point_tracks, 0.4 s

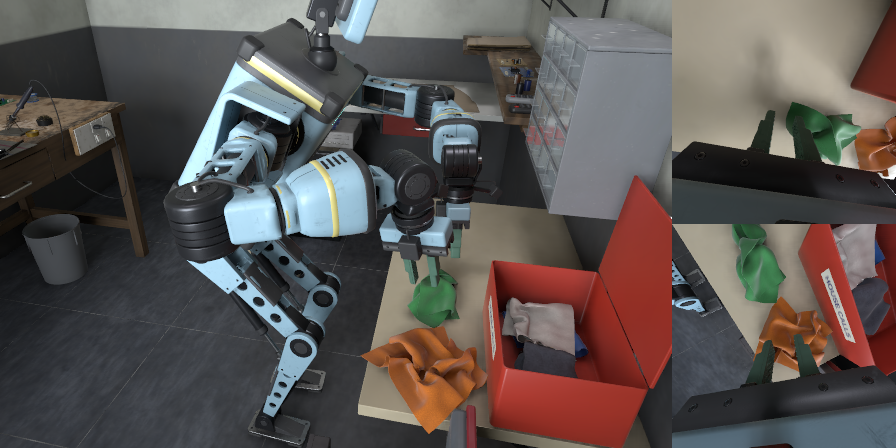R 157 95 874, 23 80 55, 88 7 -47, 28. L 272 58 1124, 5 92 38, -15 38 -91, 26. Base. Camera 672, 0 -87 -49
0: (413.7, 222.0, 0.808)
1: (410.3, 274.5, 0.886)
2: (436.5, 277.9, 0.863)
10: (456.3, 198.7, 1.079)
11: (454.6, 252.7, 1.103)
12: (453.1, 244.0, 1.145)
base: (0.000, 0.000, 0.000)

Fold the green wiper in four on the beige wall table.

0: (411.3, 222.8, 0.809)
1: (407.7, 275.5, 0.886)
2: (434.1, 278.0, 0.865)
10: (457.0, 204.9, 1.068)
11: (454.6, 259.2, 1.092)
12: (454.7, 250.3, 1.134)
